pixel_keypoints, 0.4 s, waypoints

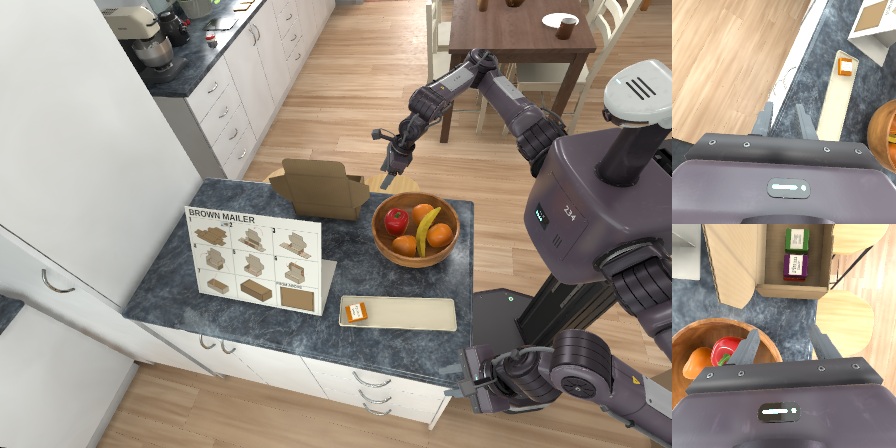R 157 -154 1141, -29 56 78, 8 -79 60, 72. L 234 328 730, -40 43 81, -13 -90 41, 30. Base. Camera 1885, -13 -61 -79

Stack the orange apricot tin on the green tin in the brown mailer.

R567441400551500403548464408 L654727500
